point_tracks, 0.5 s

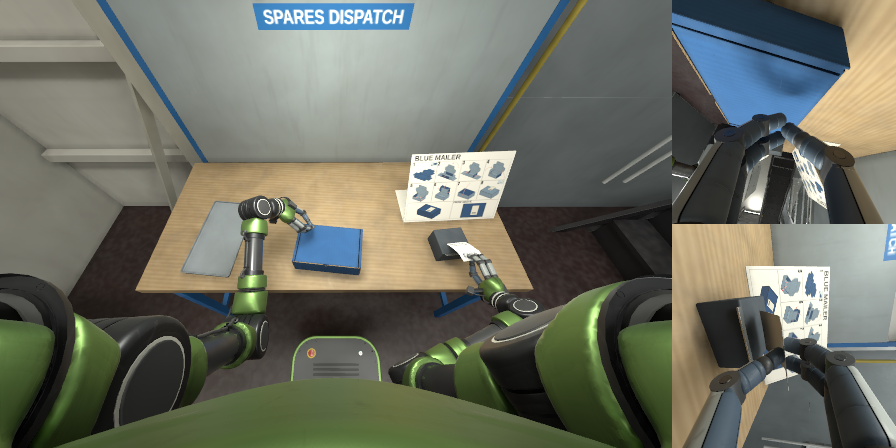R 477 121 782, -11 -75 65, -2 -65 -76, 0, tips 0 -6 144, 12 6 146, -12 6 146. L -101 6 855, 64 47 61, -2 -78 62, 0, tips 0 6 146, 12 -6 147, -12 -5 147. Base. Head 0 58. Camera 1668, 0 -53 -85
0: (491.2, 290.4, 0.704)
1: (470.7, 259.3, 0.789)
2: (473.2, 256.2, 0.774)
3: (0.000, -0.006, 0.144)
4: (0.012, 0.006, 0.146)
5: (-0.012, 0.006, 0.146)
10: (284.0, 208.5, 0.782)
11: (308.5, 222.5, 0.862)
12: (308.3, 226.6, 0.849)
13: (0.000, 0.006, 0.146)
14: (0.012, -0.006, 0.147)
15: (-0.012, -0.005, 0.147)
base: (0.000, 0.000, 0.000)
head: (0.001, 1.011)

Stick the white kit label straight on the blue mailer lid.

0: (496.8, 289.6, 0.679)
1: (474.6, 258.1, 0.767)
2: (477.4, 254.7, 0.752)
3: (0.000, 0.003, 0.140)
4: (0.012, -0.002, 0.142)
5: (-0.012, -0.002, 0.142)
10: (284.0, 208.4, 0.783)
11: (308.6, 222.3, 0.862)
12: (308.3, 226.5, 0.850)
13: (0.000, 0.001, 0.144)
14: (0.012, -0.006, 0.146)
15: (-0.012, -0.001, 0.145)
